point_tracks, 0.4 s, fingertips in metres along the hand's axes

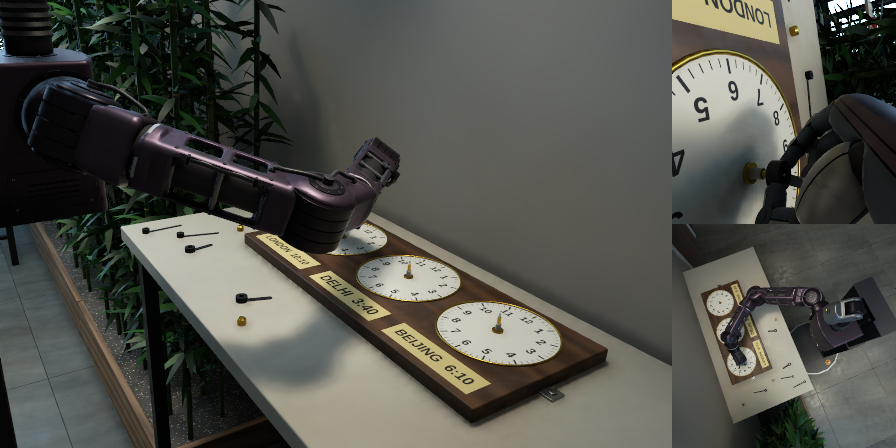R 16 3 1190, 22 67 71, -86 -21 47, 7, tips 15 25 90, 15 52 92, 5 37 57, -8 34 51, -18 34 46. Base. Camera 474, 3 -93 -36
0: (329.5, 179.5, 1.105)
1: (349.7, 226.3, 1.184)
2: (337.4, 223.3, 1.196)
3 thumb: (0.015, 0.025, 0.090)
4 index: (0.015, 0.052, 0.092)
5 middle: (0.005, 0.037, 0.057)
6 ring: (-0.008, 0.034, 0.051)
7 little: (-0.018, 0.034, 0.046)
base: (0.000, 0.000, 0.000)

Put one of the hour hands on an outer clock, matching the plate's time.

0: (329.5, 185.5, 1.109)
1: (348.8, 231.6, 1.188)
2: (338.2, 228.9, 1.199)
3 thumb: (0.015, 0.027, 0.090)
4 index: (0.016, 0.048, 0.090)
